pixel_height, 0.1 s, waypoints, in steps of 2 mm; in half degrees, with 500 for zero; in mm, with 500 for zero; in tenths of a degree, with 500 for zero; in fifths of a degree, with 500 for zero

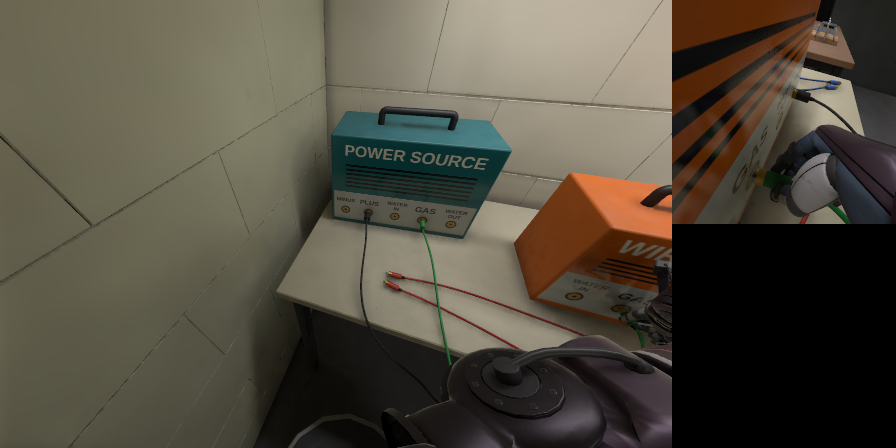R 653 496 219, 4 89 46, 90 17 -40, 7, tips 9 30 104, 20 50 106, 4 50 105, -9 36 47, -19 35 43. Base. Head -28 43. Camera 1360, 0 68 73, 100 0 0

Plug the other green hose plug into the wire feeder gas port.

R625316432501499500493t514548459i494469482m499472480r500500500l500500500 B500500501
